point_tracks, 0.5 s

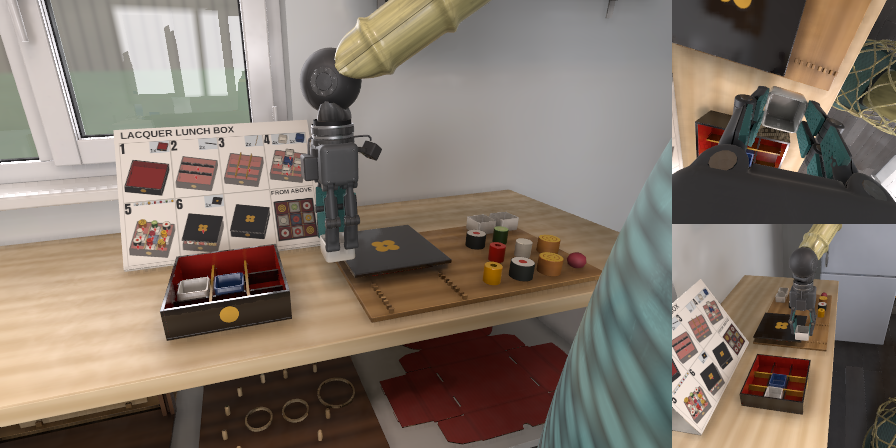R 1 14 613, 4 93 35, 26 33 -91, 48. Base. Camera 356, -3 -93 -36
0: (332.8, 158.3, 0.571)
1: (330.7, 224.4, 0.644)
2: (341.5, 239.3, 0.582)
base: (0.000, 0.000, 0.000)

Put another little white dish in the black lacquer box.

0: (260.5, 161.9, 0.588)
1: (266.0, 226.1, 0.660)
2: (269.6, 239.9, 0.603)
